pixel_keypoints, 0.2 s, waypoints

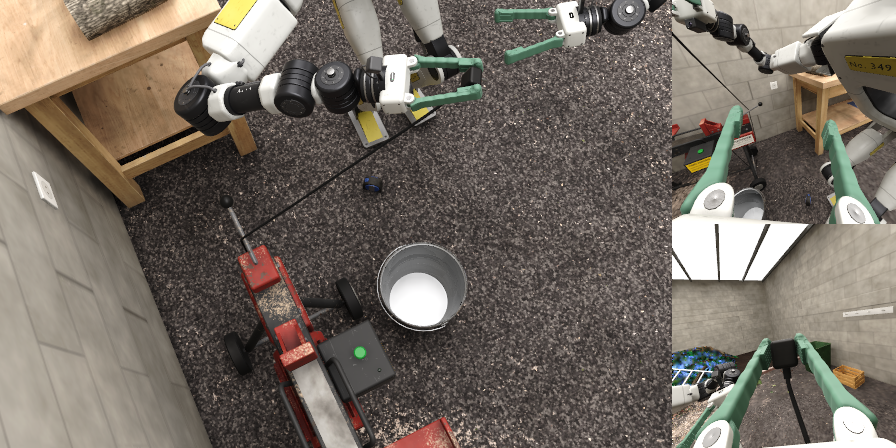R 240 -253 1141, 95 0 -31, -10 94 -31, 34. L 371 -414 1438, -98 13 16, -2 -82 57, 124. Camera 2295, -6 -32 -95

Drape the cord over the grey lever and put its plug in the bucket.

R588301529655280529654311533 L723204500661187499673250499
